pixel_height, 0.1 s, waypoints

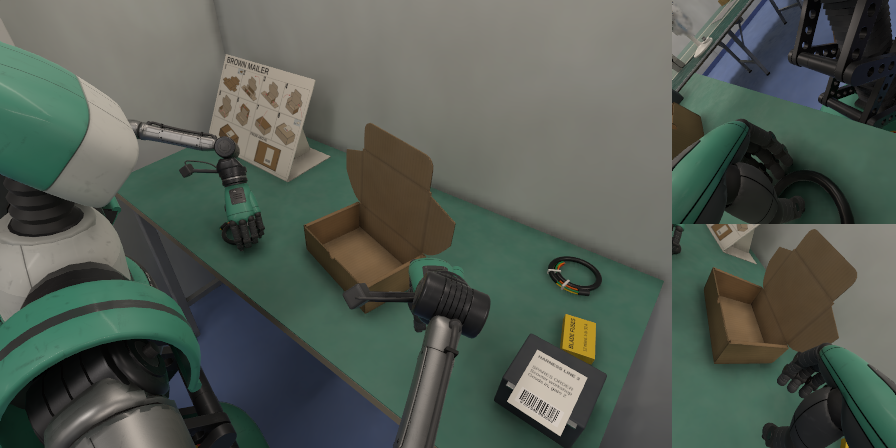R 107 516 415, 3 99 17, 12 -17 98, 44, tips 15 17 124, 21 76 125, 4 77 126, -13 77 121, -27 78 109. L -262 653 753, -1 100 0, -31 0 95, 30, tips 15 -21 125, 21 -70 126, 4 -62 126, -12 -60 122, -28 -60 109. Base. Camera 668, -3 63 77, 100 5 0

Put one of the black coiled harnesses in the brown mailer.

R418307153499500500501t500500500l500500500 L241240010500500500489t500493500i500506500m500503500r500503500l500503500 B500500500
